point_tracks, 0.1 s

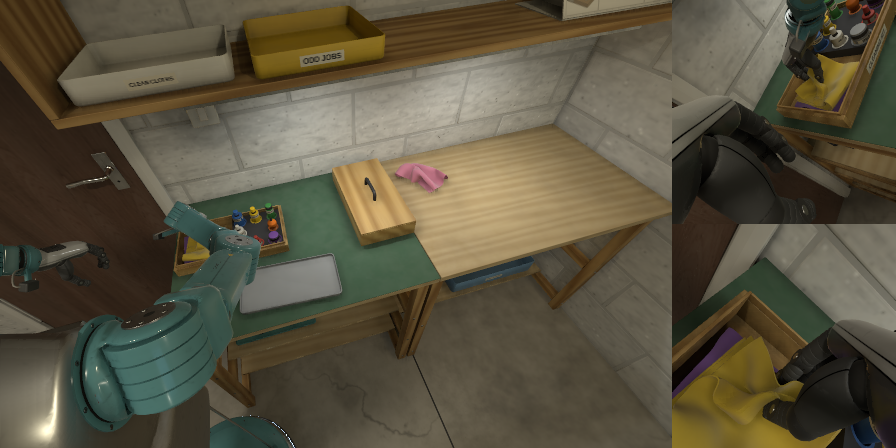R -441 51 1024, 5 70 71, -22 -68 69, 0, tips 16 41 123, 21 55 125, 4 53 123. L -621 126 781, 6 66 75, -31 73 -61, 38, tips 15 -20 124, 21 -74 125, 4 -73 125. Base. Camera 1609, -6 -66 -75
0: (190.5, 212.1, 0.939)
1: (204.1, 240.2, 1.017)
2: (204.5, 236.0, 1.031)
3: (0.016, 0.041, 0.123)
4: (0.021, 0.055, 0.125)
5: (0.004, 0.053, 0.123)
10: (58.8, 243.7, 0.691)
11: (84.2, 281.7, 0.763)
12: (102.3, 263.1, 0.799)
13: (0.015, -0.020, 0.124)
14: (0.021, -0.074, 0.125)
15: (0.004, -0.073, 0.125)
base: (0.000, 0.000, 0.000)

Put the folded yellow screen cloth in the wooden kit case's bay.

0: (190.7, 212.4, 0.940)
1: (204.2, 240.5, 1.018)
2: (204.7, 236.2, 1.032)
3: (0.018, 0.059, 0.115)
4: (0.020, 0.041, 0.119)
5: (0.005, 0.049, 0.121)
10: (58.7, 243.7, 0.691)
11: (84.2, 281.7, 0.763)
12: (102.3, 263.0, 0.799)
